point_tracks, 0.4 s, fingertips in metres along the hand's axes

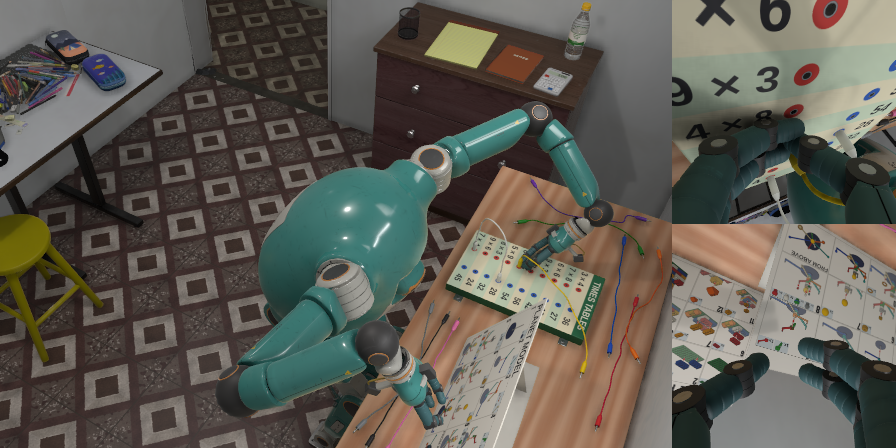R 184 340 1219, 50 63 60, -1 -68 73, 22, tips 0 -20 145, 12 19 147, -12 19 147. L 526 108 1830, -66 58 48, -34 34 -88, 0, tips 0 8 145, 12 7 141, -12 -2 144. Base. Camera 2193, 0 -69 -72
0: (406.6, 376.1, 1.147)
1: (436.4, 418.3, 1.204)
2: (433.5, 398.1, 1.234)
3 thumb: (0.000, -0.020, 0.145)
4 index: (0.012, 0.019, 0.147)
5 middle: (-0.012, 0.019, 0.147)
10: (561.3, 237.5, 1.773)
11: (525.3, 263.7, 1.822)
12: (526.0, 260.9, 1.839)
13 thumb: (0.000, 0.008, 0.145)
14 index: (0.012, 0.007, 0.141)
15 middle: (-0.012, -0.002, 0.144)
base: (0.000, 0.000, 0.000)

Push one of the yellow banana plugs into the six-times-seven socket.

0: (407.7, 376.3, 1.147)
1: (437.3, 418.6, 1.203)
2: (434.5, 398.3, 1.234)
3 thumb: (0.000, -0.020, 0.146)
10: (560.4, 239.4, 1.776)
11: (524.5, 265.4, 1.826)
12: (525.2, 262.5, 1.844)
13 thumb: (0.000, -0.003, 0.139)
14 index: (0.012, 0.004, 0.143)
15 middle: (-0.012, 0.002, 0.142)
